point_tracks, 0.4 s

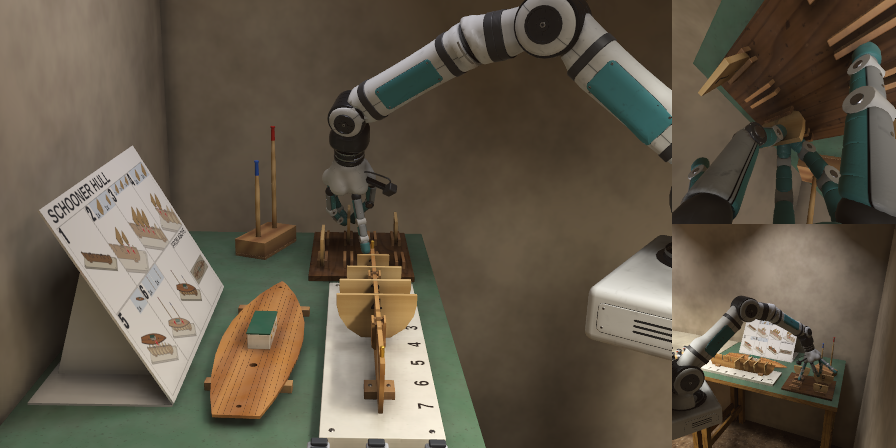R 26 -14 1601, 0 76 65, -100 -1 1, 3, tips 0 -8 146, 104 -34 137, 6 8 146, -6 8 147, -105 -34 137. Base. Camera 517, 1 -96 -28
0: (348.1, 169.6, 1.523)
1: (353.1, 216.3, 1.601)
2: (342.1, 216.3, 1.601)
3: (0.000, -0.008, 0.146)
4: (0.104, -0.034, 0.137)
5: (0.006, 0.008, 0.146)
6: (-0.006, 0.008, 0.147)
7: (-0.105, -0.034, 0.137)
base: (0.000, 0.000, 0.000)

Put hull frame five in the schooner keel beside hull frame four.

0: (348.1, 163.3, 1.519)
1: (352.6, 210.5, 1.596)
2: (342.6, 210.4, 1.597)
3: (0.000, 0.010, 0.134)
4: (0.100, -0.033, 0.140)
5: (-0.004, -0.004, 0.136)
6: (0.005, -0.008, 0.135)
7: (-0.100, -0.032, 0.140)
